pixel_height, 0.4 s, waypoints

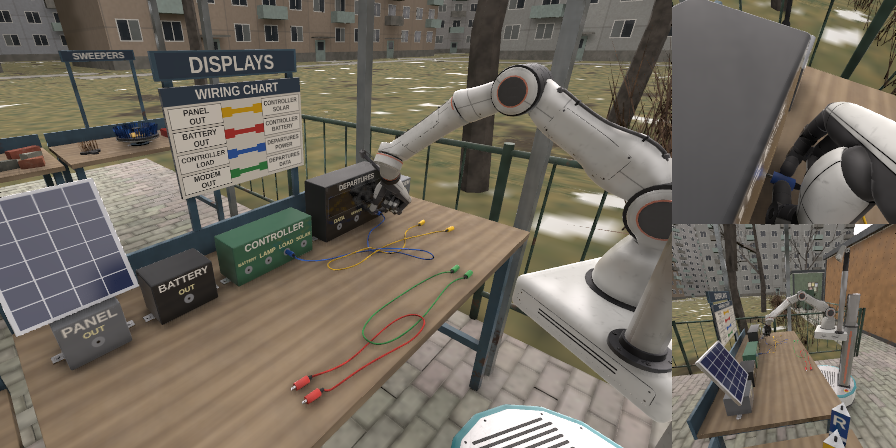R 148 562 1206, -38 92 11, 70 21 68, 0, tips 26 52 154, 26 82 156, 9 64 89, -14 61 79, -31 59 72. Base. Camera 594, 0 44 90, 100 1 0

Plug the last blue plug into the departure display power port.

R375213033t502514493i503487493m500499500r500500500l501500501 B500500500
